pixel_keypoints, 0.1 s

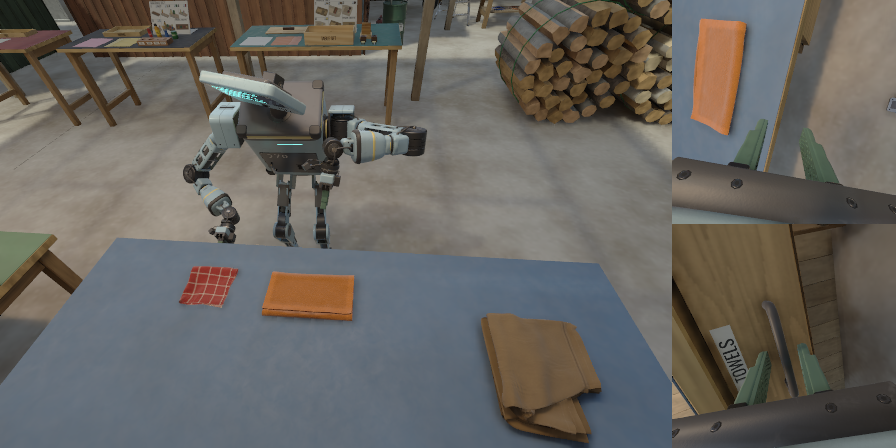R -514 145 1350, -8 88 -47, 7 48 87, 33. L -44 -76 1152, -15 92 36, 9 -35 93, 39. Base. Camera 1736, -4 -69 -72

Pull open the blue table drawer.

R390511500383546511385549490
